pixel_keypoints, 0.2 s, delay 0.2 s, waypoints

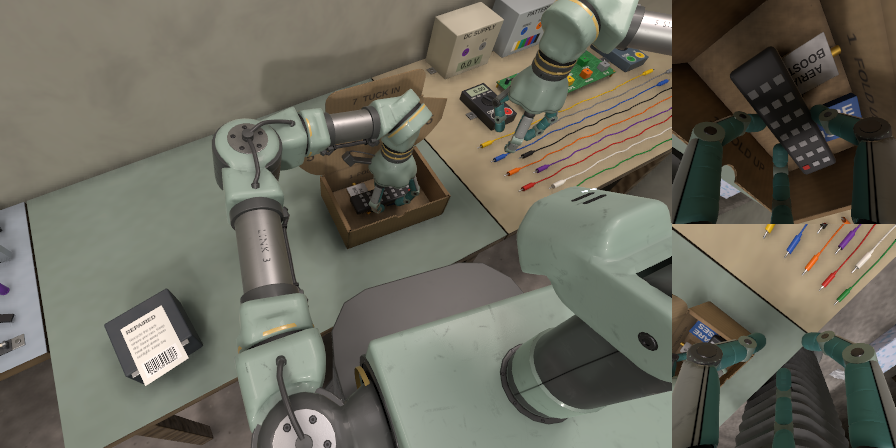R 346 -173 770, -1 52 85, 60 68 -41, 44, tips 0 -30 146, 26 15 146, -26 15 146. L 111 -58 875, -1 52 85, -37 -80 48, 47, tips 0 39 147, 21 -18 145, -22 -18 144. Base. Camera 763, 1 -52 -85

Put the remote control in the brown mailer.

R703291500663353499687380502t500500500i500500500m501500500 L555414517543452511552479520t500482496i493509497m507509497 B499500500
